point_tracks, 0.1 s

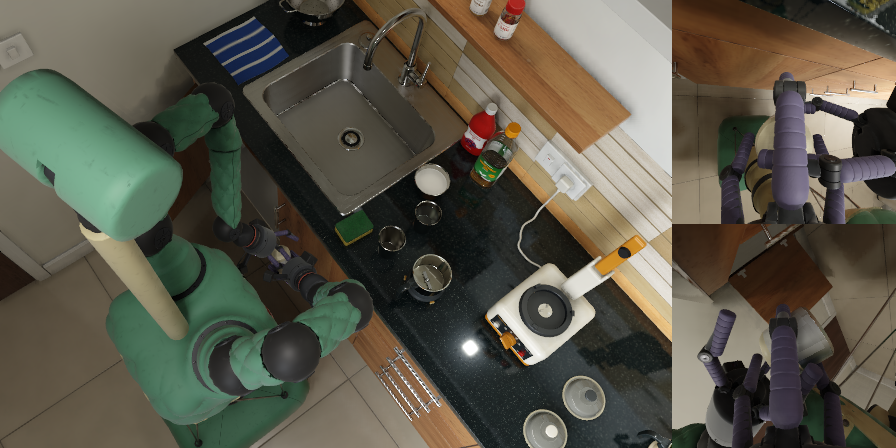R -164 90 1749, -54 -41 74, 28 74 61, 72. L -145 83 1755, 56 30 77, 80 7 -60, 88. Camera 2508, 7 -39 -92
0: (298.7, 273.5, 1.661)
1: (272.8, 242.6, 1.721)
2: (283.5, 265.1, 1.777)
10: (257.8, 240.0, 1.663)
11: (299.1, 253.6, 1.723)
12: (271.3, 250.0, 1.788)

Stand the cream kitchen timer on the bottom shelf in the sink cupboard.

0: (298.7, 273.4, 1.660)
1: (275.2, 247.5, 1.733)
2: (281.3, 260.3, 1.765)
10: (257.9, 240.0, 1.662)
11: (299.2, 253.5, 1.723)
12: (271.4, 250.0, 1.787)
